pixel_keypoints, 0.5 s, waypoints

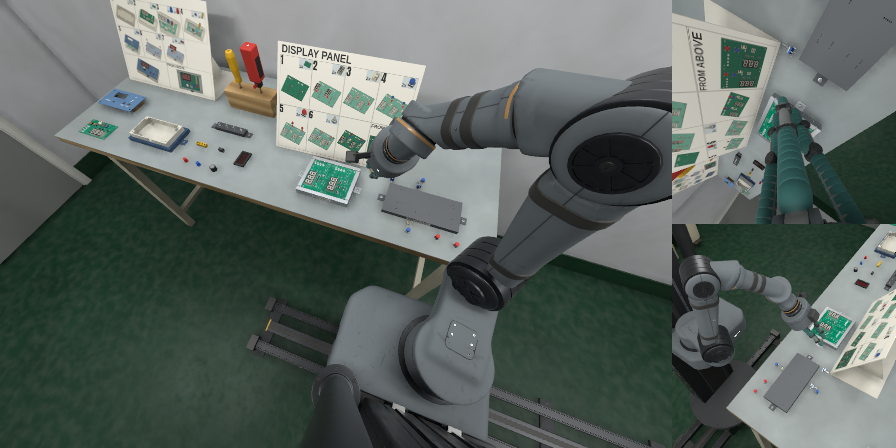R 107 -154 688, -9 -1 100, 74 66 7, 19. Base. Camera 635, 0 -47 -88

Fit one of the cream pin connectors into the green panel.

R498372553501404545504417527
